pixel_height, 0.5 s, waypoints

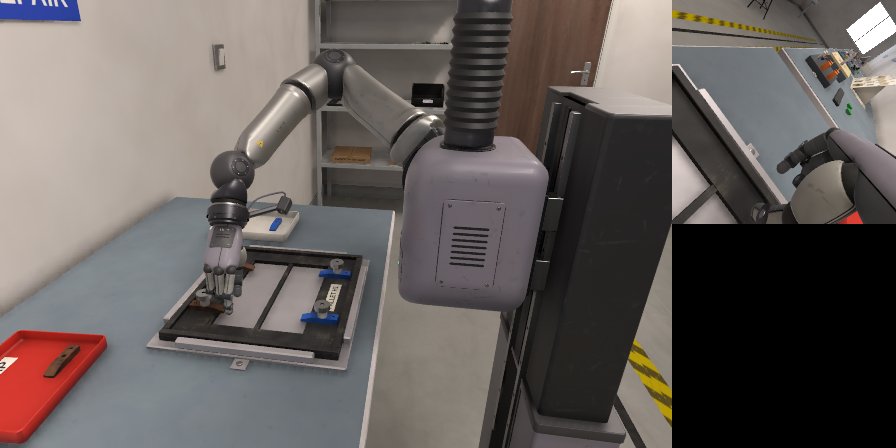R -159 387 602, 0 100 0, -6 0 -100, 22, tips 12 15 104, 12 63 105, 5 36 62, -8 34 56. Base. Camera 458, 0 40 92, 100 0 0

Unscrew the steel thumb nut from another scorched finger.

R200278067500500500501t500500500i500500500m500501500r500500500
